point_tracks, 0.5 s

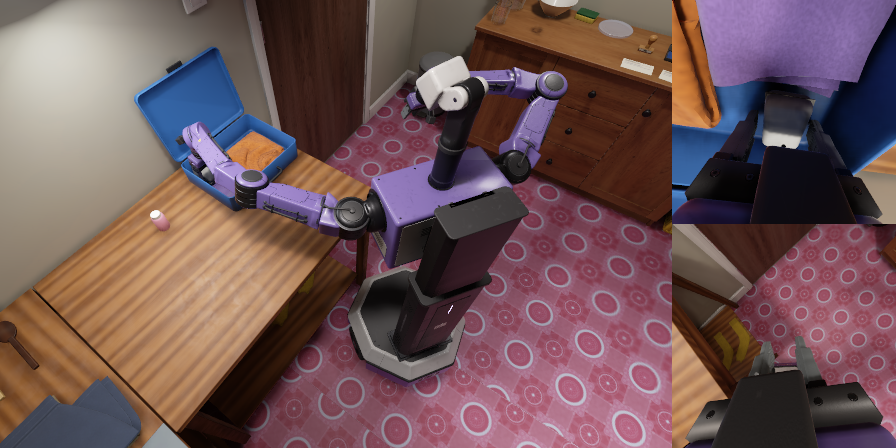R 266 -404 1366, -22 16 96, 91 -32 26, 31. L -482 -195 1415, -14 45 88, -60 67 -43, 69. Base. Camera 1085, -3 -55 -83
0: (422.9, 95.8, 1.251)
1: (402.1, 113.7, 1.360)
2: (414.3, 110.2, 1.373)
10: (201.5, 151.8, 1.309)
11: (198.1, 178.7, 1.396)
12: (215.8, 164.2, 1.434)
base: (0.000, 0.000, 0.000)

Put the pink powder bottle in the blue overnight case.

0: (423.1, 95.8, 1.251)
1: (402.3, 113.7, 1.359)
2: (414.5, 110.3, 1.373)
10: (193.8, 137.3, 1.227)
11: (190.6, 167.4, 1.311)
12: (208.1, 151.5, 1.353)
